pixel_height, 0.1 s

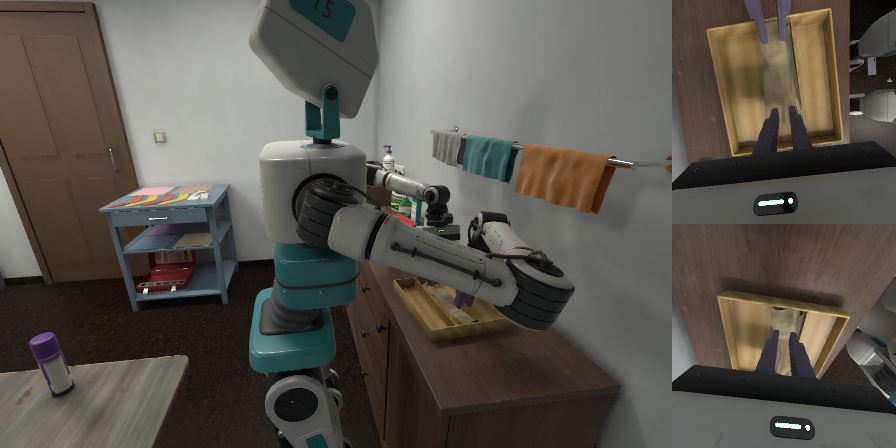R 340 510 744, -3 97 26, -98 2 -20, 20. L 313 511 881, 3 97 -26, -98 -2 -20, 19. Base. Camera 588, -1 35 94, 100 2 0

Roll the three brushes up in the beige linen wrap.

R463300072506500501500 L440277071495500499500
